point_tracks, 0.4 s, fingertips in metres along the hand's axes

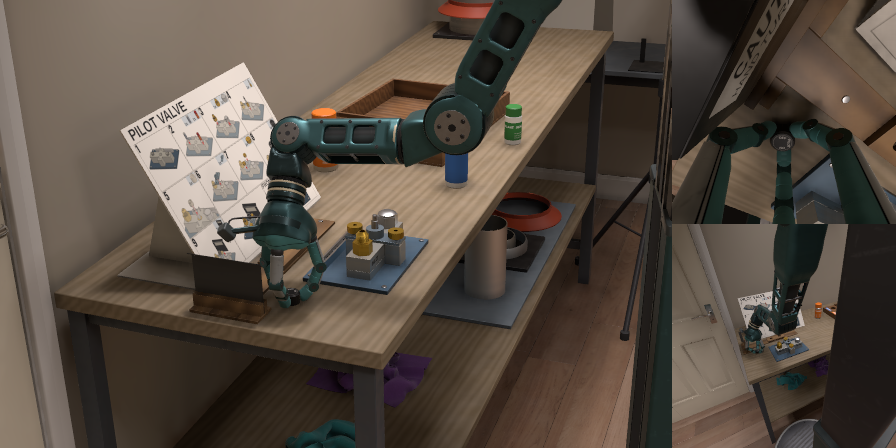R -75 111 1665, 4 91 40, 29 -40 87, 21, tips 0 -19 152, 14 8 151, -19 11 152. Base. Camera 1636, -3 -91 -40
0: (283.7, 223.6, 1.617)
1: (283.7, 298.7, 1.647)
2: (292.2, 286.9, 1.683)
3 thumb: (0.000, -0.019, 0.152)
4 index: (0.014, 0.008, 0.151)
5 middle: (-0.019, 0.011, 0.152)
base: (0.000, 0.000, 0.000)

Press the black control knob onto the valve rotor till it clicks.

0: (283.7, 222.5, 1.618)
1: (284.0, 297.1, 1.649)
2: (291.7, 286.4, 1.682)
3 thumb: (0.000, 0.009, 0.134)
4 index: (-0.020, -0.011, 0.124)
5 middle: (0.019, -0.011, 0.123)
